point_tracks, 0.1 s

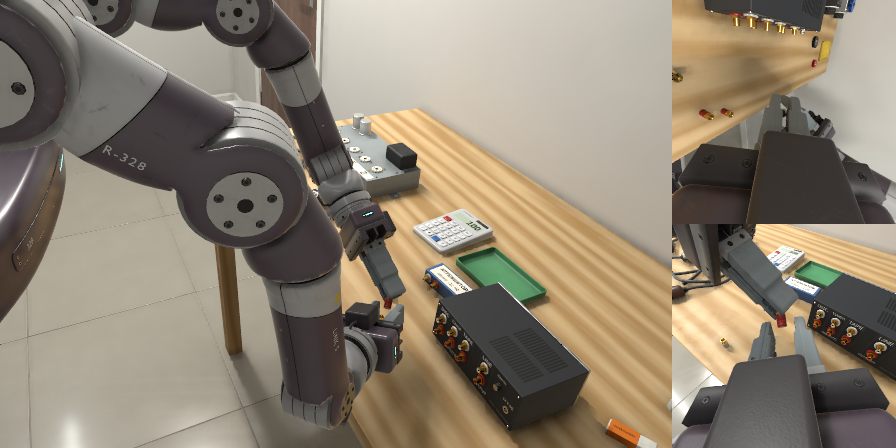R 72 130 749, 41 -21 89, 91 8 -40, 26. L 83 97 768, 42 86 -28, 18 -38 -91, 10. Camera 637, 5 -83 -56
0: (353.7, 348.6, 0.642)
1: (370.2, 311.0, 0.758)
2: (400.4, 315.7, 0.740)
10: (355.9, 218.9, 0.801)
11: (394.0, 286.2, 0.754)
12: (388.4, 291.6, 0.781)

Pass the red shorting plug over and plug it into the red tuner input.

0: (354.3, 346.2, 0.645)
1: (370.7, 309.2, 0.761)
2: (400.8, 313.8, 0.743)
10: (355.8, 219.0, 0.801)
11: (393.1, 287.2, 0.758)
12: (389.3, 290.8, 0.776)
